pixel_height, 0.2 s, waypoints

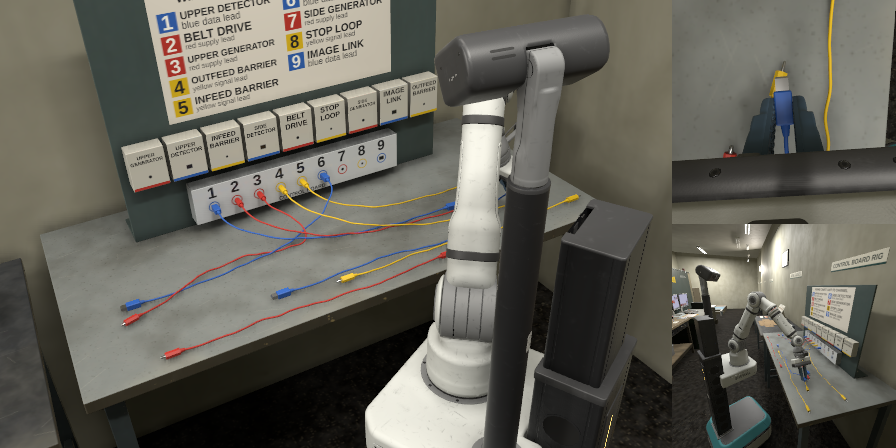R 389 871 1476, 40 87 29, 58 0 -81, 15. Base. Camera 936, -3 54 84, 100 6 0

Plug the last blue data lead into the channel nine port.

R500178089500481500485 B500500500
